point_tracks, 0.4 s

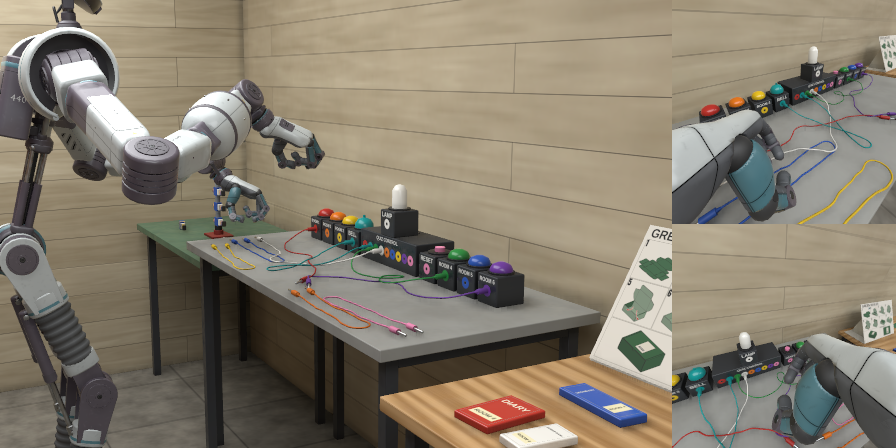R -94 -146 2263, 11 79 61, 97 4 -22, 10, tips 24 37 133, 26 80 135, 9 54 92. L -276 -4 2670, 7 95 -30, -99 3 -14, 10, tips 25 -36 133, 26 -80 136, 8 -54 93. Base. Camera 553, -1 -98 -17
0: (293.4, 129.9, 2.190)
1: (294.2, 168.1, 2.266)
2: (305.1, 168.4, 2.259)
3: (0.024, 0.037, 0.133)
4: (0.026, 0.080, 0.135)
5: (0.009, 0.054, 0.092)
10: (245.8, 186.1, 2.707)
11: (242.7, 222.0, 2.668)
12: (252.3, 221.7, 2.673)
13: (0.025, -0.036, 0.133)
14: (0.026, -0.080, 0.136)
15: (0.008, -0.054, 0.093)
base: (0.000, 0.000, 0.000)

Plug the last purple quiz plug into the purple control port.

0: (293.7, 130.1, 2.188)
1: (294.5, 168.3, 2.265)
2: (305.4, 168.6, 2.258)
3: (0.024, 0.036, 0.133)
4: (0.025, 0.080, 0.135)
10: (246.2, 186.2, 2.705)
11: (243.0, 222.1, 2.667)
12: (252.6, 221.8, 2.671)
13: (0.024, -0.036, 0.133)
14: (0.025, -0.080, 0.136)
base: (0.000, -0.031, 0.000)
